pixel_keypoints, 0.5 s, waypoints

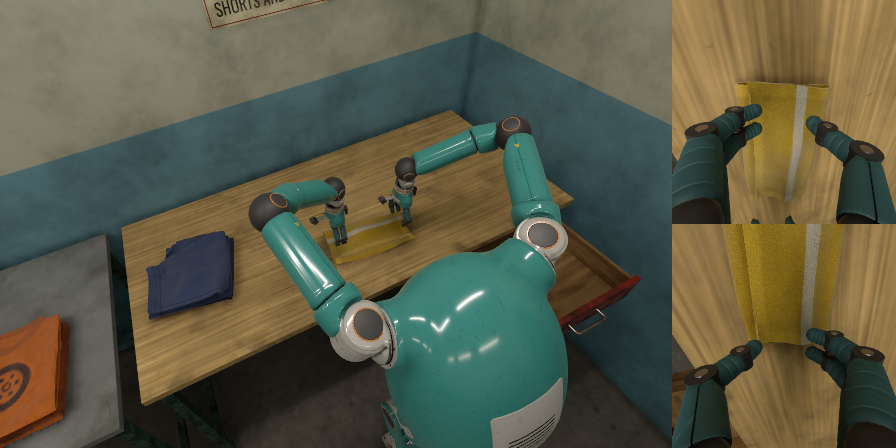R 223 -28 1330, 4 58 81, -33 -76 56, 48, tips 0 -33 145, 12 32 146, -12 32 147. L 1 32 1299, 4 57 82, -34 -76 55, 48, tips 0 33 145, 12 -32 147, -12 -32 146. Base. Camera 1871, -8 -67 -73

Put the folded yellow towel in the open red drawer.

R554437529559485515550464524t500500500i500500500m500500500 L493462527493488522501511511t500500500i500500500m500500500 B500500500
